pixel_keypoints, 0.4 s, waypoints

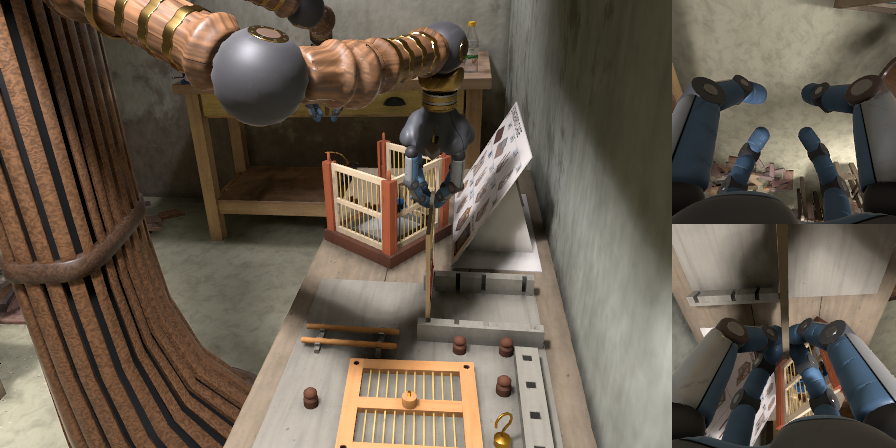R 185 -49 1100, 3 86 51, -53 -42 74, 5, tips 0 -12 176, 14 2 177, 4 13 177, -11 -1 176. L -33 -399 2112, 6 89 44, 62 31 -72, 60, tips 0 40 179, 39 0 179, 0 -40 179, -40 0 179. Camera 673, -7 -90 -44

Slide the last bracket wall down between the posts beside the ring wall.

R599373503599465502593459498t505529478i459479463m485460466r531518474 L488287500498340498482333502t500500500i500500500m500499500r499500500
